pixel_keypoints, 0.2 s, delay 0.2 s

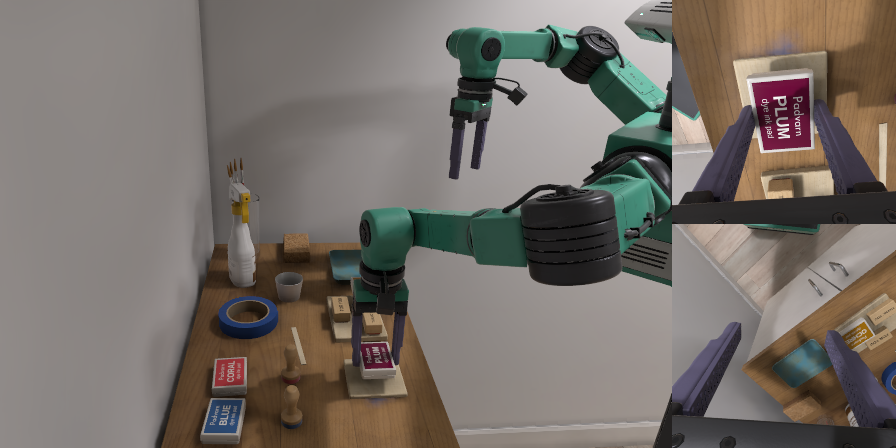R 257 -112 1073, -3 92 40, -64 29 -71, 80. L 66 220 891, -3 92 39, -100 1 -9, 53. Camera 600, 3 -92 -40

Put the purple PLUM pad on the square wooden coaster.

R635325500639407500615423500 L542620510520713510556711509
